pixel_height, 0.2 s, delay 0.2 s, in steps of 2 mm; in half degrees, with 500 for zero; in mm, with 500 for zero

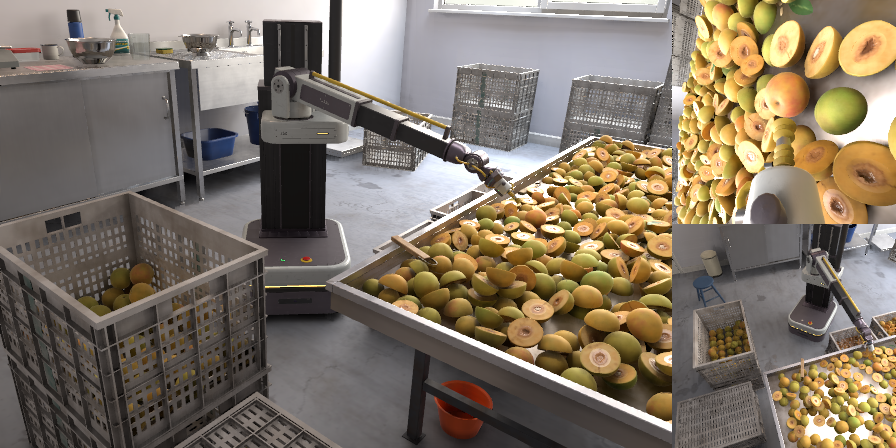R 612 599 1640, 69 55 -48, -72 61 -34, 40. Camera 1276, 1 39 92, 100 -3 0

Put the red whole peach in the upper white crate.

R527211327500500500460
